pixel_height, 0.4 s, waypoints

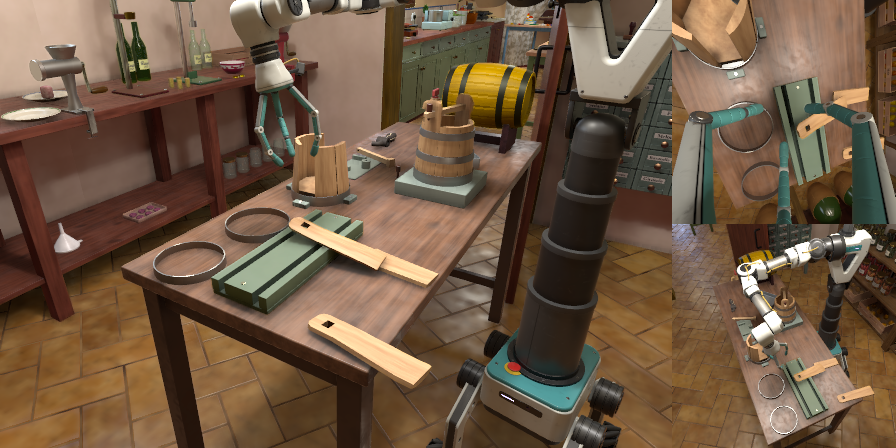R -92 336 1008, 25 96 -10, 25 -16 -95, 72, tips 0 -42 199, 37 21 199, -37 21 199. Base. Camera 517, 0 45 89, 100 0 0

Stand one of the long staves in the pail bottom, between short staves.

R303205110486520444501t500499500i500500500m500500500 B500500500
